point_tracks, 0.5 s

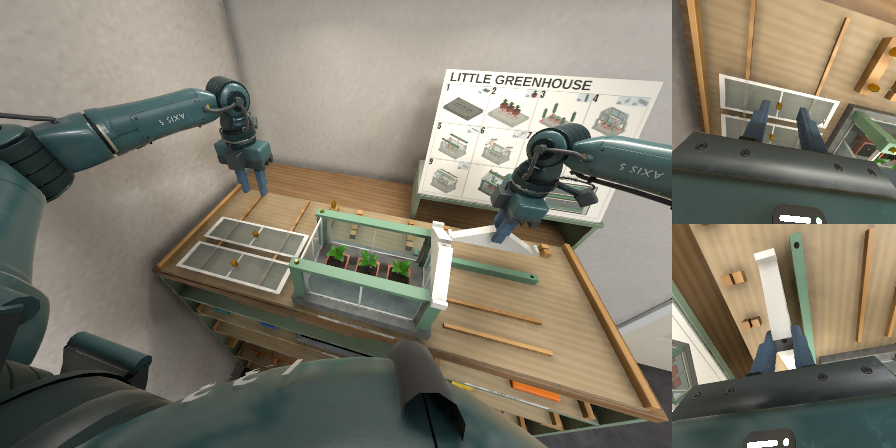R 364 20 531, 1 72 70, -28 67 -68, 21. L -202 -88 585, 0 72 69, 96 19 -20, 38. Base. Camera 492, 0 -72 -70
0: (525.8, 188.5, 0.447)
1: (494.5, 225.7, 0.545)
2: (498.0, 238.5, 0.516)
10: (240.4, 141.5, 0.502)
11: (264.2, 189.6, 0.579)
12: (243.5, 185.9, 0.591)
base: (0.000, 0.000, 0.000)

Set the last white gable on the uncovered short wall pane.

0: (527.8, 132.6, 0.366)
1: (489.6, 190.9, 0.457)
2: (494.2, 197.5, 0.443)
10: (240.3, 141.6, 0.502)
11: (264.2, 189.7, 0.580)
12: (243.5, 186.0, 0.591)
